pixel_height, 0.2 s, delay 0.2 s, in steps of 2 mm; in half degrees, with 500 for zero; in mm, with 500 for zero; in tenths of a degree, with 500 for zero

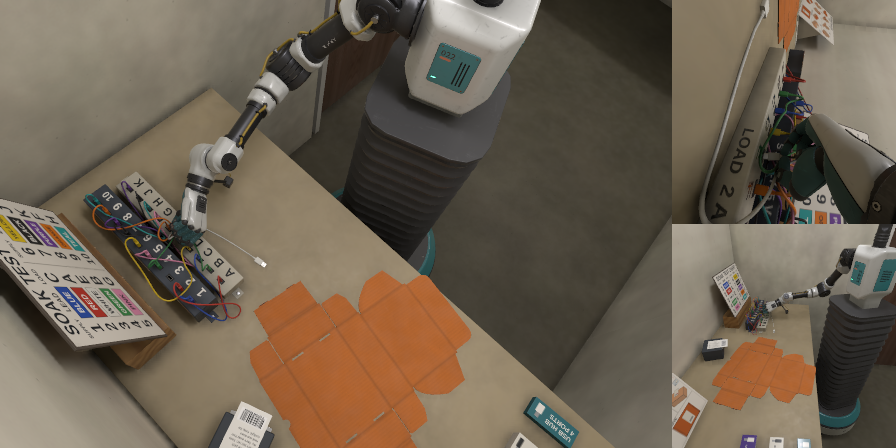R -288 1159 449, -70 53 -48, 49 -13 -86, 0, tips 15 38 107, 19 51 108, 7 45 63, -10 43 56, -22 41 51. Base. Camera 2041, 10 91 40, 99 -11 0

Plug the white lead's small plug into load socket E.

R174238441498501499501t503508496i501494496m500500500r500500500l501500501 B500500500
